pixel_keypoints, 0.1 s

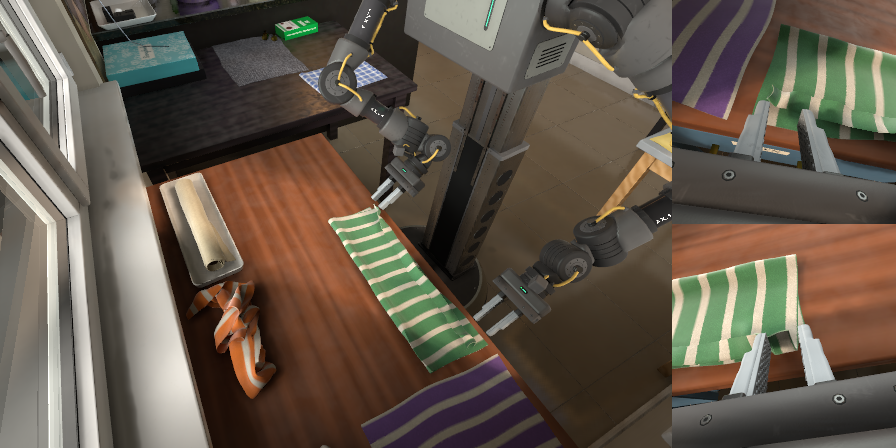R 125 -66 1064, -70 68 20, -48 -66 58, 28. L 328 217 818, -70 68 20, -48 -67 58, 29. Camera 1606, -1 -65 -76

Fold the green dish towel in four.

R577413493550467496541451496 L697587491645627495661654494
